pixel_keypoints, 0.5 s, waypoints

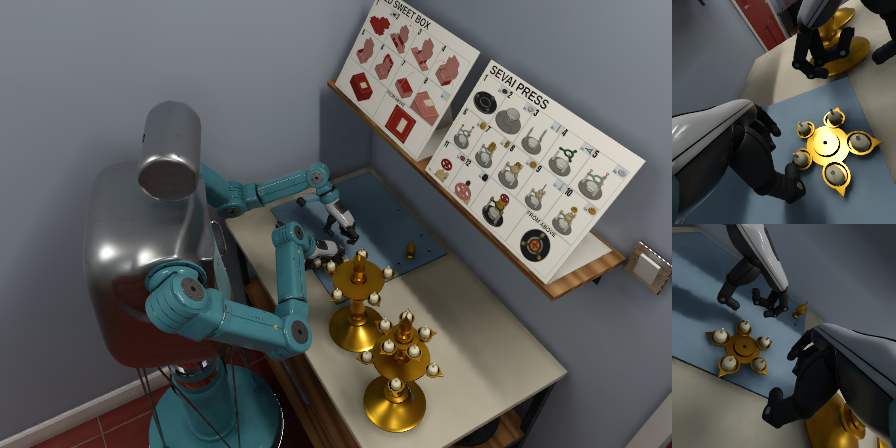R -37 123 1659, -3 64 77, 94 -23 23, 31, tips 16 15 107, 16 78 107, 6 43 74. L 13 52 1764, -6 78 63, -84 -38 39, 30, tips 16 -16 107, 16 -78 107, 6 -44 74. Base. Camera 1347, -1 -71 -71

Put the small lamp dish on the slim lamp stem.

R495521524489556527502555521t500500500i500500500m500500500 L506478500496517501511529499t500500500i500501500m500500500 B500500500
